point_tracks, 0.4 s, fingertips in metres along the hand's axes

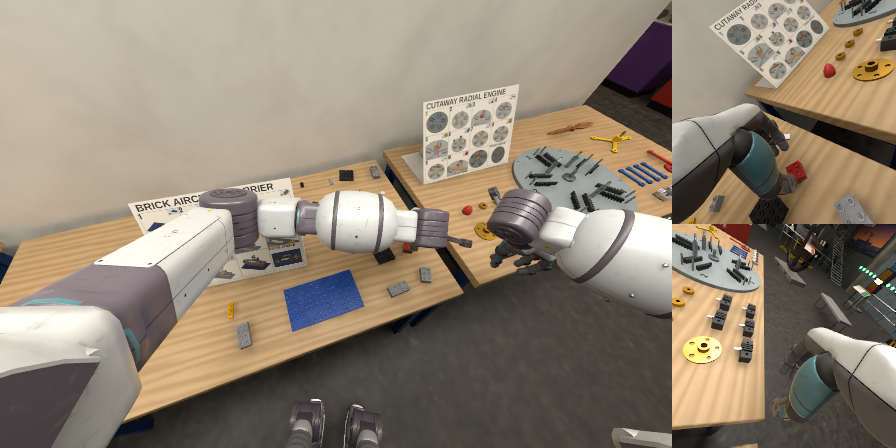R 470 108 645, 0 58 81, 99 9 -7, 43, tips 21 26 153, 30 89 154, 6 90 154. L 254 49 786, 0 58 81, -19 80 -57, 43, tips 21 -26 153, 30 -90 154, 6 -90 154. Base. Camera 735, 0 -58 -81
0: (538.6, 239.6, 0.548)
1: (495.8, 261.5, 0.647)
2: (520.0, 264.0, 0.643)
3 thumb: (0.021, 0.026, 0.153)
4 index: (0.030, 0.089, 0.154)
5 middle: (0.006, 0.090, 0.154)
10: (422.6, 215.9, 0.688)
11: (411.6, 245.9, 0.768)
12: (411.6, 230.0, 0.804)
13 thumb: (0.021, -0.026, 0.153)
14 index: (0.030, -0.090, 0.154)
15 middle: (0.006, -0.090, 0.154)
base: (0.000, 0.000, 0.000)

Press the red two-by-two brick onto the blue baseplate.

3 thumb: (0.022, 0.026, 0.153)
4 index: (0.030, 0.090, 0.154)
5 middle: (0.006, 0.089, 0.154)
10: (422.0, 218.1, 0.695)
11: (411.1, 247.7, 0.775)
12: (411.2, 231.7, 0.811)
